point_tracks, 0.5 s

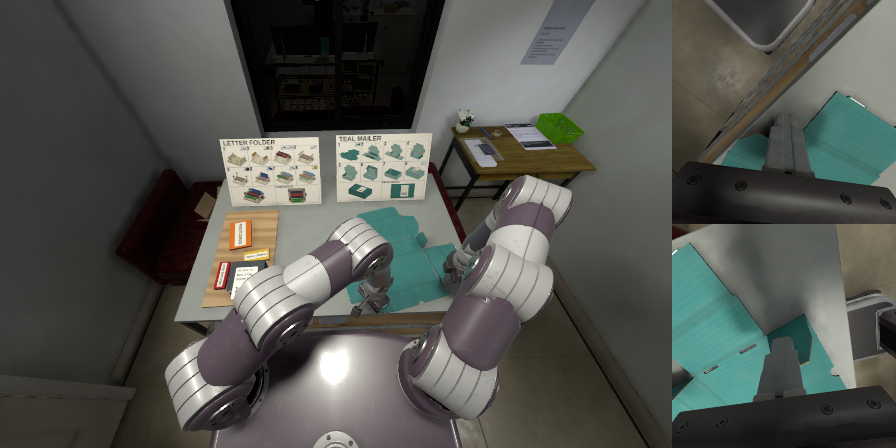R 398 197 857, 0 60 80, -8 79 -60, 0. L 119 283 841, 1 60 80, -59 -64 49, 0. Base. Camera 866, 0 -61 -80
0: (461.5, 262.7, 0.762)
1: (447.0, 276.1, 0.863)
2: (448.1, 281.4, 0.851)
10: (373.3, 291.2, 0.746)
11: (367.3, 302.1, 0.846)
12: (371.1, 306.7, 0.836)
base: (0.000, 0.000, 0.000)

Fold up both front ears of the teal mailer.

0: (447.0, 271.5, 0.789)
1: (434.4, 283.6, 0.891)
2: (435.3, 288.8, 0.879)
10: (373.6, 291.2, 0.745)
11: (367.6, 302.1, 0.846)
12: (371.4, 306.7, 0.836)
